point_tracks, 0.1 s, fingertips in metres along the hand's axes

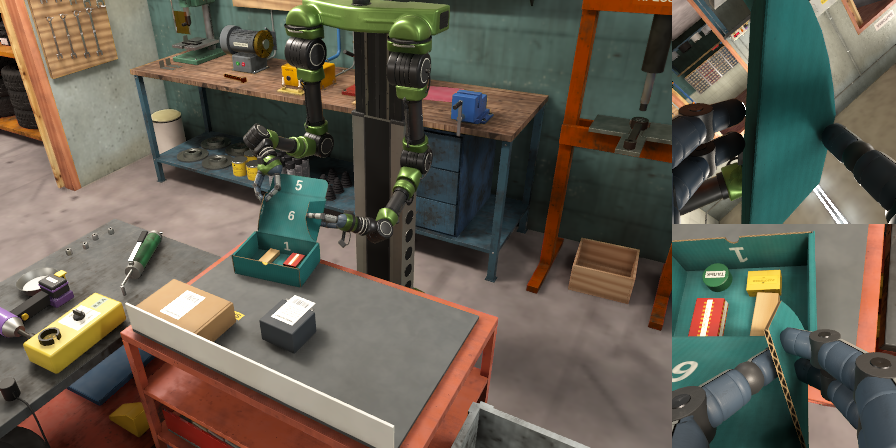R -248 -92 2013, -13 97 -20, -96 -7 29, 0, tips 0 -6 143, 12 6 145, -12 13 148. L -77 -22 1960, -97 -15 17, -14 -17 -98, 48, tips 0 33 146, 12 -32 147, -12 -32 147. Base. Camera 1968, -4 -86 -52
0: (269.3, 164.3, 2.036)
1: (266.8, 197.0, 2.010)
2: (261.6, 196.7, 2.016)
3 thumb: (0.000, -0.006, 0.143)
4 index: (0.012, 0.006, 0.145)
5 middle: (-0.012, 0.013, 0.148)
10: (346.8, 221.9, 1.940)
11: (310.6, 214.7, 1.927)
12: (314.2, 218.2, 1.993)
13 thumb: (0.000, 0.033, 0.146)
14 index: (0.012, -0.032, 0.147)
15 middle: (-0.012, -0.032, 0.147)
base: (0.000, 0.000, 0.000)

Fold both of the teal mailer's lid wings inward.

0: (269.3, 164.4, 2.037)
1: (266.9, 197.2, 2.010)
2: (261.7, 196.9, 2.016)
3 thumb: (0.000, 0.012, 0.132)
4 index: (0.012, -0.009, 0.139)
5 middle: (-0.012, -0.004, 0.142)
10: (346.0, 221.6, 1.937)
11: (309.9, 214.9, 1.932)
12: (313.7, 218.1, 1.991)
13 thumb: (0.000, 0.026, 0.145)
14 index: (0.012, -0.027, 0.146)
15 middle: (-0.012, -0.027, 0.146)
